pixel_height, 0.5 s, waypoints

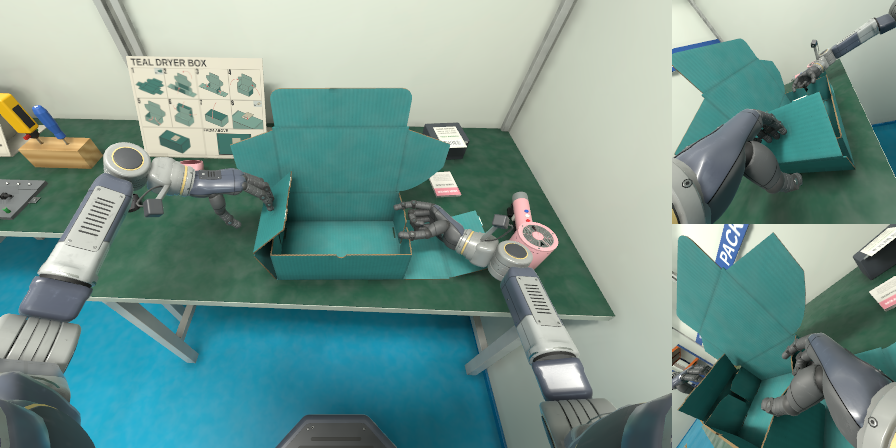R 154 531 448, -99 10 1, 1 0 100, 48, tips 21 3 125, 19 88 126, 6 44 73, -10 40 65, -21 39 59. L -182 485 431, 37 93 0, -87 35 -36, 66, tips 15 -6 124, 21 -87 125, 4 -88 125, -12 -88 122, -28 -90 109. Base. Head 0 50. Camera 636, 0 77 64, 100 0 0

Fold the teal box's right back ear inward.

R400223097498500500501t495501499i496502500m500500500r500500499l500500500 L273215141512533499501t500500500i500499501m500500500r500500500l500500500 B500500500 E499500
